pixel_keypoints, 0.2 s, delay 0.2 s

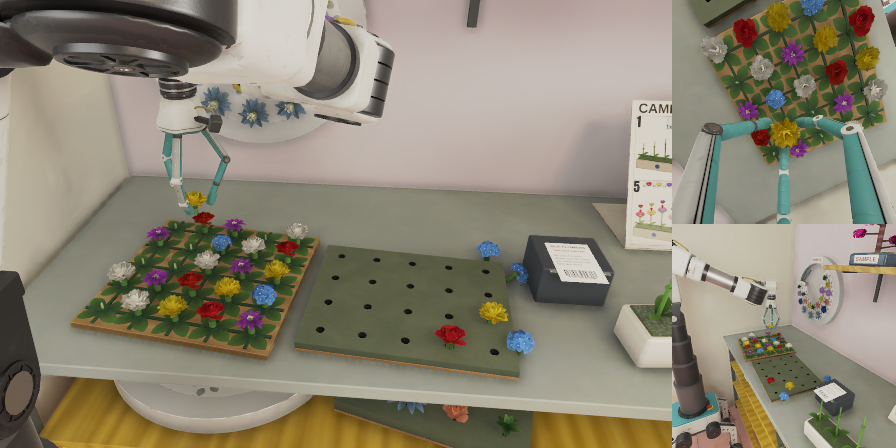R -262 -41 985, -1 86 51, -91 20 -36, 40, tips 0 -27 200, 23 13 199, -23 13 199. Base. Camera 604, 1 -86 -52

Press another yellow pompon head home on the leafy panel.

R338374505363460503333467508t500500500i500500500m501500500 B500500500
